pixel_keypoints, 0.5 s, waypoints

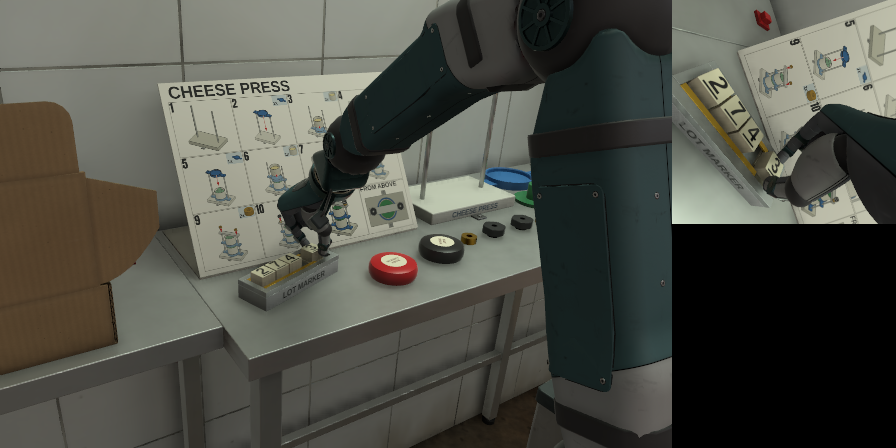R -36 32 874, 18 75 64, -77 -30 56, 10, tips 14 29 124, 15 62 125, 6 44 64. Base. Camera 430, 5 -91 -40

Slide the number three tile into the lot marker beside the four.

R448442484471541485462535479t502511498i502489497m500500499 B500500500
